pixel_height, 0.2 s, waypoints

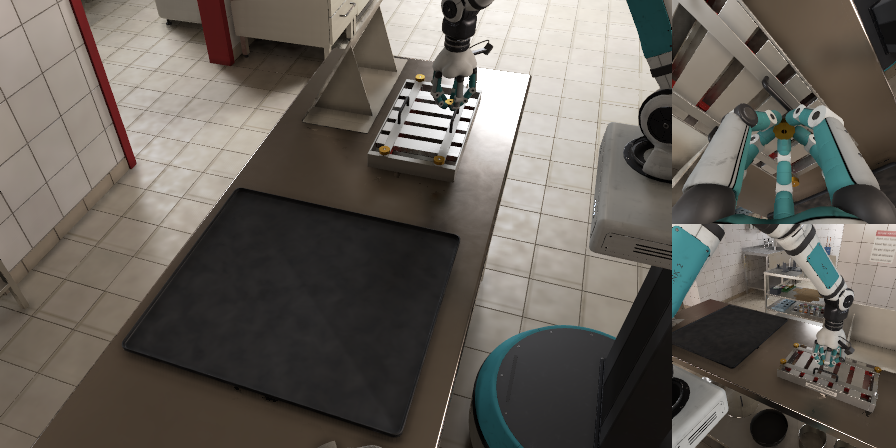R 258 822 1296, 0 100 -1, -44 -1 -90, 21, tips 0 -19 146, 17 -6 146, 11 15 146, -11 15 146, -17 -6 146. Base. Camera 933, -3 69 72, 100 4 0

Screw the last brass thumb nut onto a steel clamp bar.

R455088110501473500485t500510495i487505493m492487492r508488493l513505493 B500500500
